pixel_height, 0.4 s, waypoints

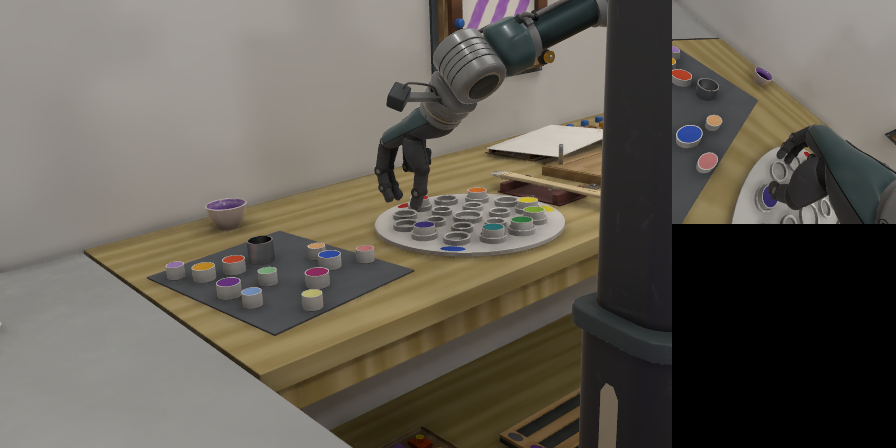R 76 302 1036, -4 100 6, -59 -7 80, 33, tips 16 23 125, 23 71 126, 6 71 125, -10 40 66, -21 39 59. Base. Camera 372, -2 31 95, 100 7 0

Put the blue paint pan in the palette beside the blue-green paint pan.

R354207075497445496500t500500500i500500500m500500500r500500499l499500500 B500500500
